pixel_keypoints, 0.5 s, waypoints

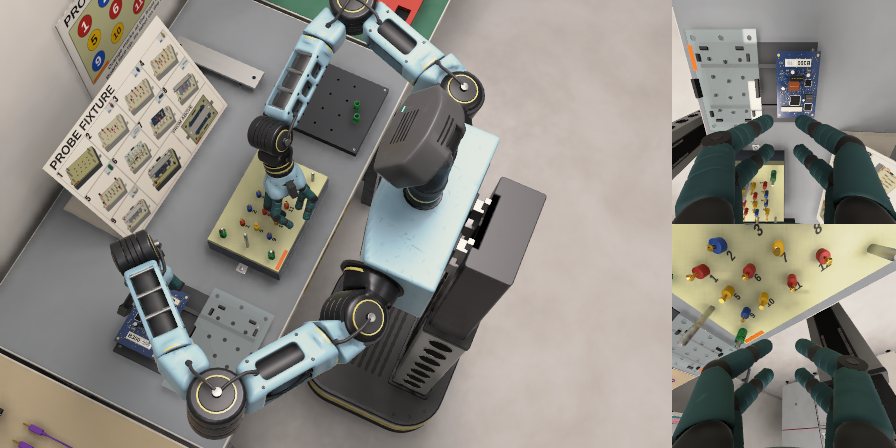R -90 -22 1656, 17 67 72, 87 -45 22, 23, tips 18 -19 131, 19 20 131, -19 20 131, -19 -20 131. L -354 130 1537, -4 36 93, -90 -42 12, 22, tips 19 19 131, 19 -19 131, -19 -19 131, -19 19 131. Base. Camera 1672, 4 -36 -93

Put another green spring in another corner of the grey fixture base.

R491315556493384553509372553i500500500m500500500r500500500 L311569500312588500332604500t500500500i500500500m500500500r500500500 B500500500
